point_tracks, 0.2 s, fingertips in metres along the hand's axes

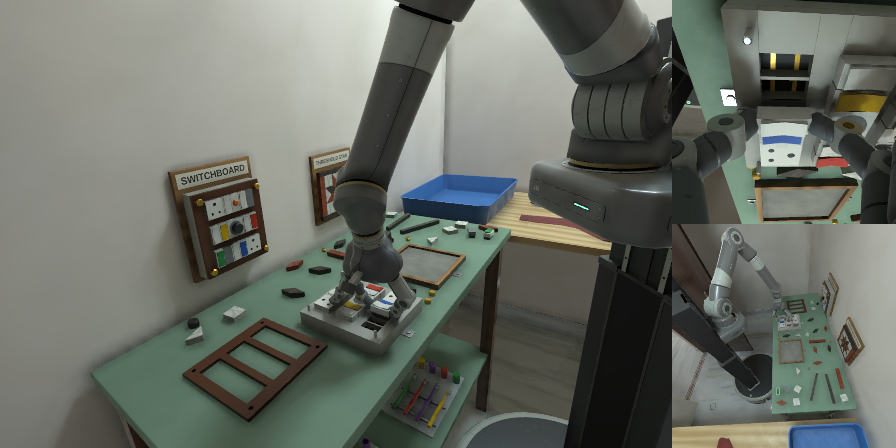R 96 172 733, 20 81 55, -79 -20 58, 39, tips 0 -33 175, 30 105 172, 0 30 177, -30 96 176. Base. Camera 1291, -8 -94 -33
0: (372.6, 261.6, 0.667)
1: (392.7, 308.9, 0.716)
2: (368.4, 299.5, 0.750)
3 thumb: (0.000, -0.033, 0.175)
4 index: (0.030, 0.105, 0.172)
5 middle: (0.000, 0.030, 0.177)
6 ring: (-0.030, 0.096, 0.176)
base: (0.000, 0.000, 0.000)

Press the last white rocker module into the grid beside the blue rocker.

0: (370.3, 265.9, 0.671)
1: (389.3, 311.0, 0.723)
2: (371.3, 304.5, 0.749)
3 thumb: (0.000, -0.021, 0.173)
4 index: (0.030, 0.108, 0.170)
5 middle: (0.000, 0.011, 0.172)
6 ring: (-0.030, 0.095, 0.176)
